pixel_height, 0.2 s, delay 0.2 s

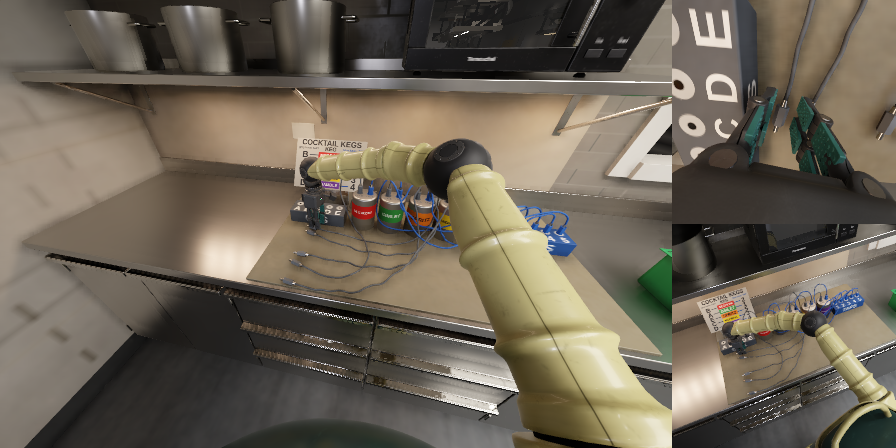R -79 544 751, 2 100 3, -41 4 -91, 29. Base. Camera 603, 0 60 80, 100 0 0

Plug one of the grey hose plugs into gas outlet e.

R316225034500500500500 B500500500
